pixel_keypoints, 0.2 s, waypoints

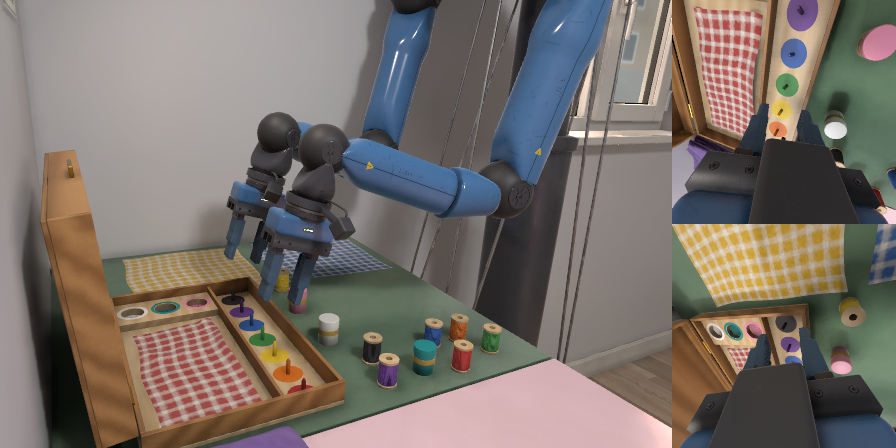R -168 53 918, -30 94 13, 83 19 53, 40. L -83 104 765, -30 94 14, 83 19 53, 40. Base. Camera 410, 5 -96 -29

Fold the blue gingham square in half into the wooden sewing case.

R430440545400528548428534546 L469476555466586556433580558 B500500500
